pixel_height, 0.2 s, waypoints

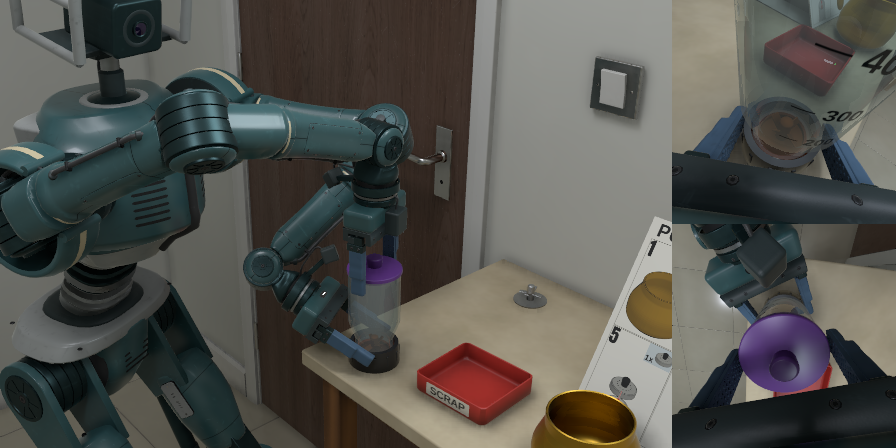R 50 626 1157, -1 100 0, 51 0 86, 88. L 50 750 1158, 83 47 -30, -34 0 -94, 78. Base. Camera 781, 0 43 90, 100 1 0

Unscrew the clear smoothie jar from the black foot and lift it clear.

R373273154500495500482 L372341031500500500487
